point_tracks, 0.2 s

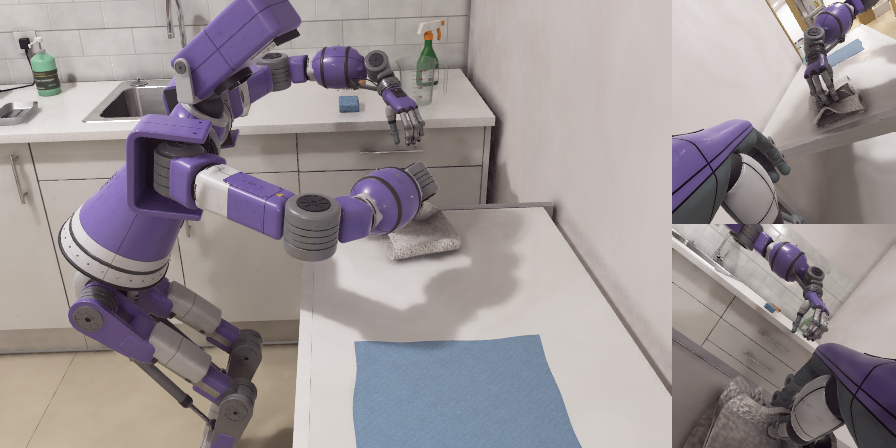R 162 -36 1553, 8 64 77, 2 -77 64, 3, tips 17 35 126, 26 53 126, 3 52 126, -12 48 122. L 178 -223 1792, 15 96 23, -46 -13 88, 45, tips 15 -17 124, 21 -77 125, 4 -77 125, -12 -77 121. Camera 712, -3 -89 -45
0: (405.9, 171.0, 1.461)
1: (406.3, 211.1, 1.546)
2: (405.8, 203.7, 1.560)
3: (0.017, 0.035, 0.126)
4: (0.026, 0.053, 0.126)
5: (0.003, 0.052, 0.126)
6: (-0.012, 0.048, 0.122)
10: (396.3, 92.8, 1.765)
11: (395.7, 138.2, 1.820)
12: (409.2, 138.9, 1.763)
13: (0.015, -0.017, 0.124)
14: (0.021, -0.077, 0.125)
15: (0.004, -0.077, 0.125)
16: (-0.012, -0.077, 0.121)

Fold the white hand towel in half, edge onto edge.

0: (405.9, 171.1, 1.461)
1: (406.2, 210.8, 1.547)
2: (405.8, 204.2, 1.560)
3: (0.018, 0.063, 0.115)
4: (0.019, 0.037, 0.120)
5: (0.005, 0.045, 0.122)
6: (-0.012, 0.047, 0.121)
10: (396.3, 92.8, 1.764)
11: (395.7, 138.2, 1.820)
12: (409.2, 138.9, 1.763)
